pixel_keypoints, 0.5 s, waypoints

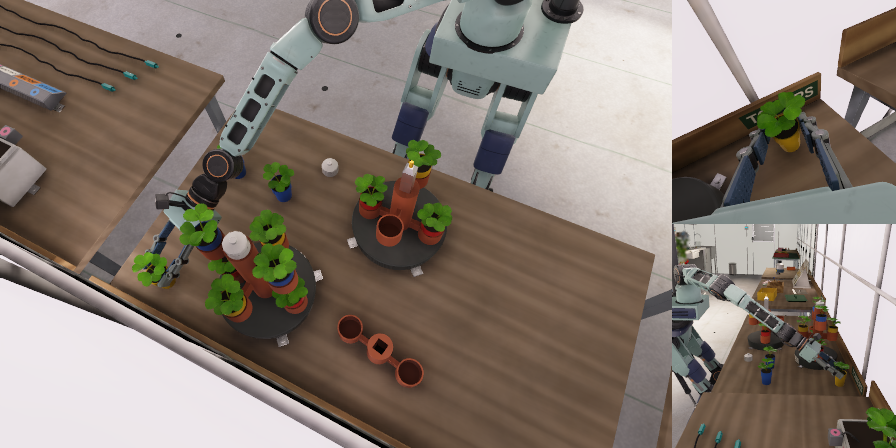R -388 99 944, -57 79 24, -73 -62 30, 48. Base. Camera 949, -5 -41 -91

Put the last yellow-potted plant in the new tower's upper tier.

R351464459339550457318527453 B500500500
